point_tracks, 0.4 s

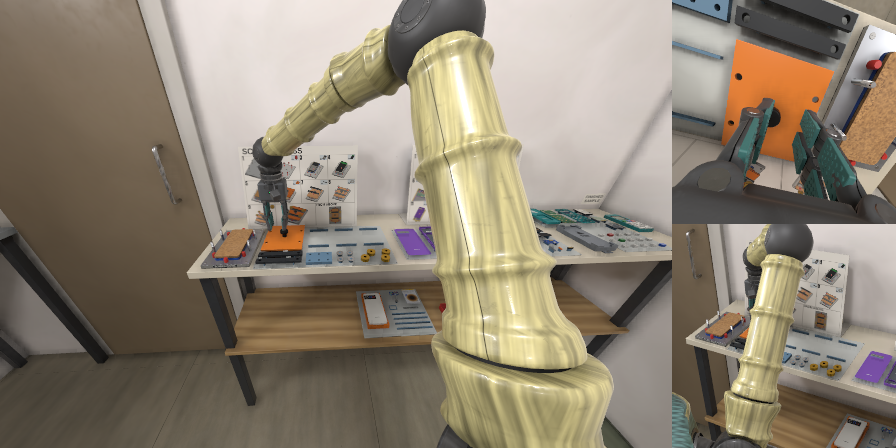R -198 -5 759, -1 88 48, -100 2 -5, 35. Base. Head -35 28. Camera 431, 0 -88 -48
0: (272.1, 187.7, 0.702)
1: (284.7, 221.3, 0.761)
2: (268.4, 221.6, 0.758)
base: (0.000, 0.000, 0.000)
head: (-0.603, 0.497)

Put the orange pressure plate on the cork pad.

0: (278.0, 189.3, 0.710)
1: (290.2, 222.4, 0.769)
2: (274.1, 222.8, 0.766)
